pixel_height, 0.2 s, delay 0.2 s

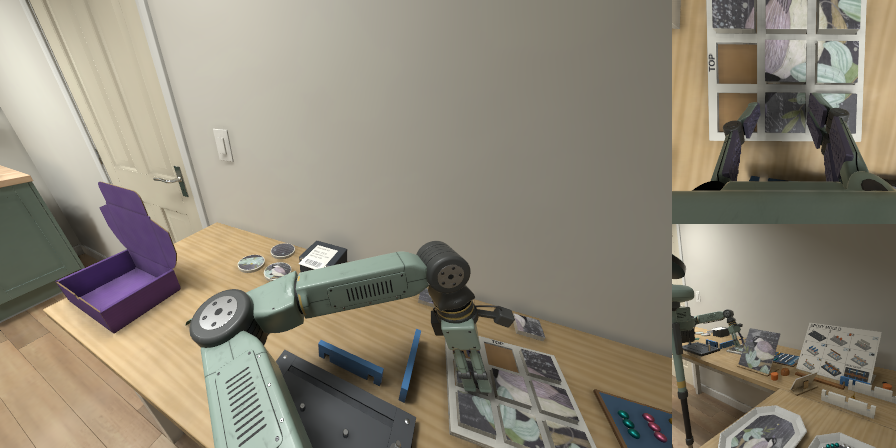R 275 481 296, 40 91 -14, -33 0 -94, 61. Base. Camera 527, 0 47 88, 100 0 0

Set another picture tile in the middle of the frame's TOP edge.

R489337110518498503515 B500500500
